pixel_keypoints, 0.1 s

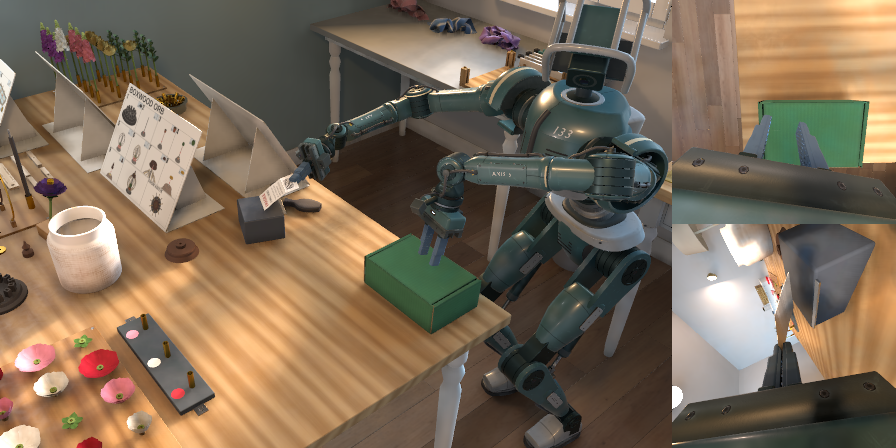R -111 -120 1856, -53 63 -56, 25 75 61, 0. L 206 68 1512, -19 87 45, -42 -48 76, 36. Base. Camera 1109, 0 -82 -57

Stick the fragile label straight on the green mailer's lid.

R484391498460425499461430496 L606473500 B500500500
